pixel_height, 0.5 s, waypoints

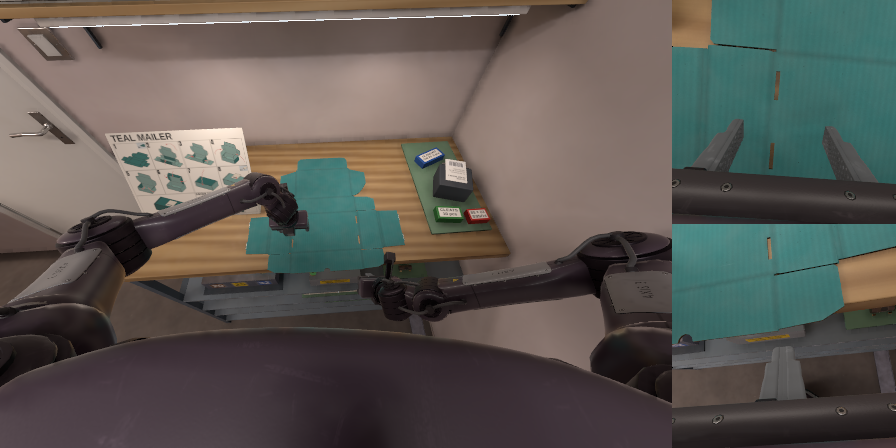R 102 705 243, -15 82 55, 99 14 6, 0. L -144 688 409, -2 96 27, 100 0 6, 78. Base. Head 3 58. Camera 732, 0 85 53, 100 0 0

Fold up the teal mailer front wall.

R343279000511501508500 L312219022498500500522 B500500500
